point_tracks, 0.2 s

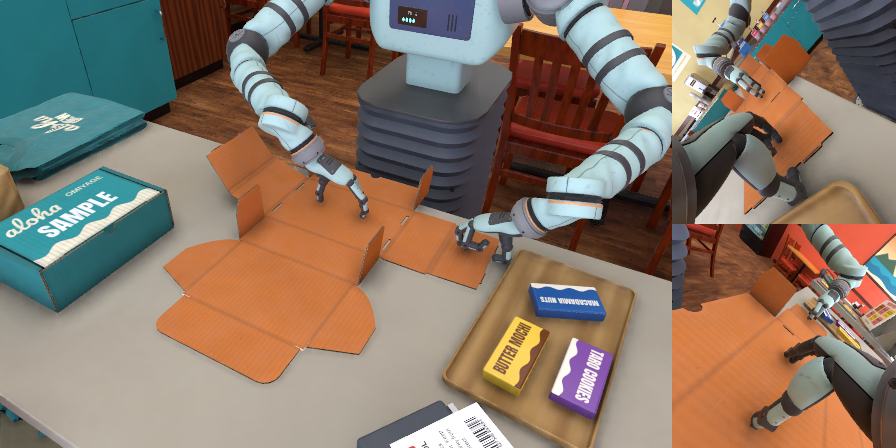R 10 -39 983, 7 74 67, 88 27 -39, 81, tips 13 -7 103, 18 89 104, 3 90 105. L 251 56 886, -9 77 63, 88 36 -31, 26, tips 13 -13 90, 13 -65 92, 5 -37 62. Base. Camera 1373, 1 -80 -60
0: (336.1, 151.3, 0.903)
1: (317.8, 196.6, 1.002)
2: (363.7, 209.6, 0.963)
3: (0.013, -0.007, 0.103)
4: (0.018, 0.089, 0.104)
5: (0.003, 0.090, 0.105)
10: (498.4, 200.1, 0.811)
11: (490.8, 259.9, 0.879)
12: (465.6, 249.9, 0.893)
13: (0.013, -0.013, 0.090)
14: (0.013, -0.065, 0.092)
15: (0.005, -0.037, 0.062)
base: (0.000, 0.000, 0.000)

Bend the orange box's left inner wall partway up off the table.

0: (337.1, 157.1, 0.907)
1: (317.3, 200.0, 1.008)
2: (362.9, 214.5, 0.971)
3: (0.013, -0.005, 0.103)
5: (0.001, 0.090, 0.107)
10: (495.4, 200.6, 0.812)
11: (488.0, 260.2, 0.881)
12: (462.9, 250.2, 0.895)
13: (0.013, -0.013, 0.091)
14: (0.013, -0.065, 0.091)
